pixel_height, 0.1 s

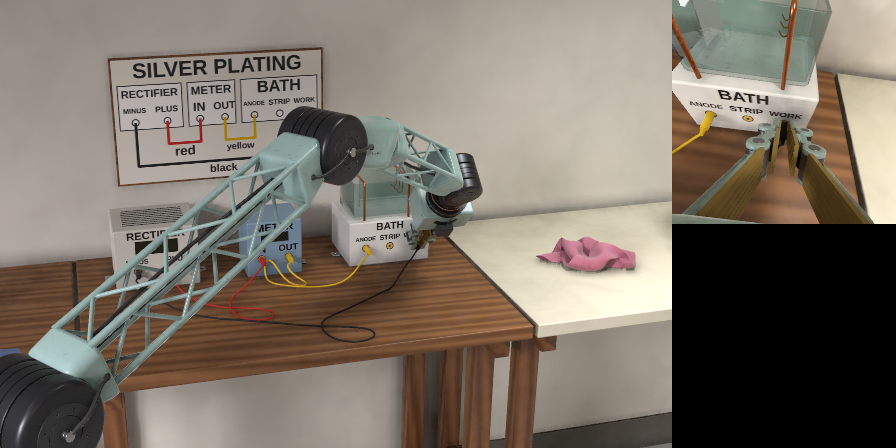R 193 882 2220, -18 68 71, 97 0 24, 10. Base. Camera 948, 0 35 93, 100 0 0

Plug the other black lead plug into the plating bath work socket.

R417238067499499500490
